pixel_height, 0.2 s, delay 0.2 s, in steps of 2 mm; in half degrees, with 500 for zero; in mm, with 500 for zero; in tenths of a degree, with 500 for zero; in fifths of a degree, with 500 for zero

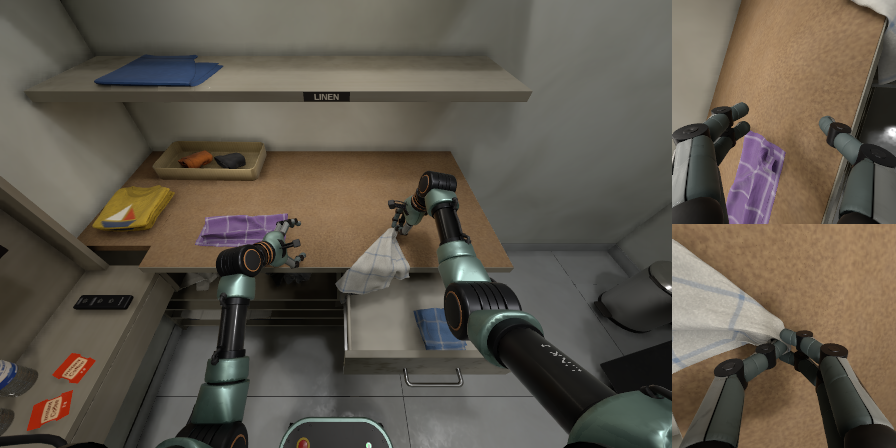R 206 633 558, -20 94 26, 6 -25 97, 0, tips 0 -6 144, 12 4 147, -12 0 145. L -113 589 464, 38 58 72, 25 68 -69, 78, tips 0 48 145, 12 -47 147, -12 -47 147. Base. Head 0 48. Camera 1465, 0 74 67, 100 0 0

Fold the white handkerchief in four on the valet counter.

R402225416500500501501t500522487i500480489m500485492 L296251433516522514499t500499501i500501499m500501500 B500500500
